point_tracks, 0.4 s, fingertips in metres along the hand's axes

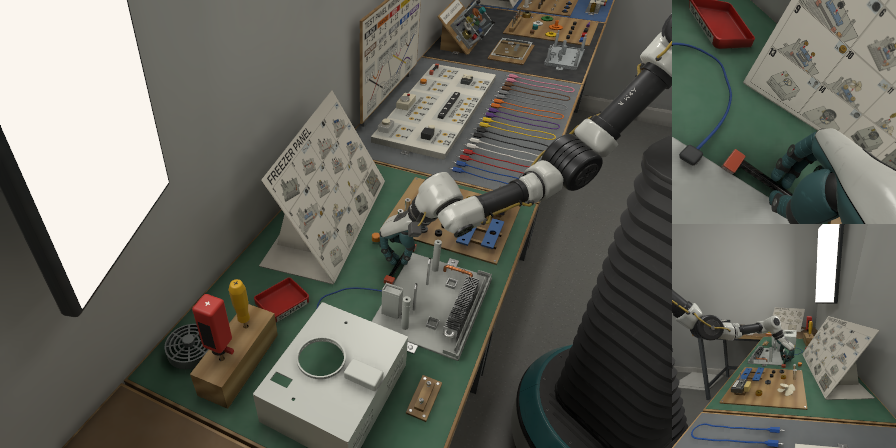R 149 82 1312, 16 80 58, -87 -17 46, 9, tips 15 35 124, 24 59 126, 6 58 126, -10 40 66, -21 39 59. Base. Camera 927, -3 -76 -64
0: (393.5, 216.8, 1.241)
1: (404.0, 258.8, 1.305)
2: (392.7, 256.5, 1.318)
3 thumb: (0.015, 0.035, 0.124)
4 index: (0.024, 0.059, 0.126)
5 middle: (0.006, 0.058, 0.126)
6 ring: (-0.010, 0.040, 0.066)
7 little: (-0.021, 0.039, 0.059)
base: (0.000, 0.000, 0.000)

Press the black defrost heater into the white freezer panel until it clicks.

0: (393.5, 216.8, 1.241)
1: (402.2, 258.4, 1.307)
2: (394.4, 256.8, 1.316)
3 thumb: (0.015, 0.040, 0.125)
4 index: (0.024, 0.051, 0.126)
5 middle: (0.006, 0.050, 0.126)
6 ring: (-0.010, 0.041, 0.066)
